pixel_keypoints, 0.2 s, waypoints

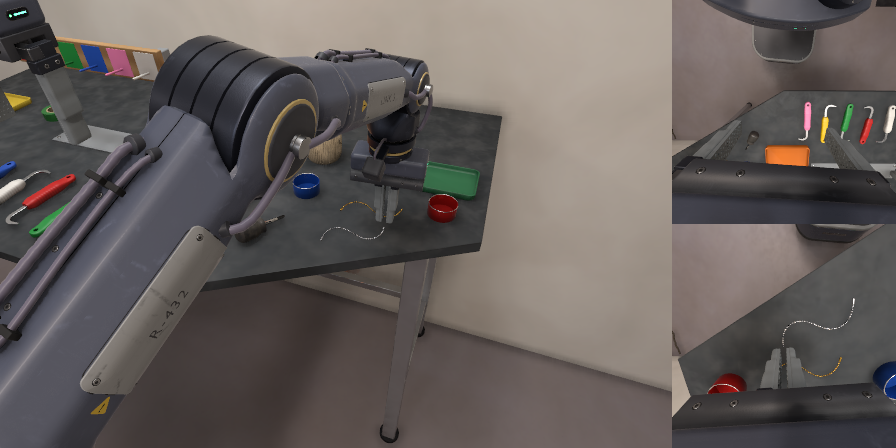R 82 -18 693, 2 75 67, -96 -17 22, 6. L -313 -110 433, 2 75 66, -90 -27 33, 110. Camera 1357, -2 -75 -66

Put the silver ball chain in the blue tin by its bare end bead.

R553396507558489506539484507 L138151500163325500245360500
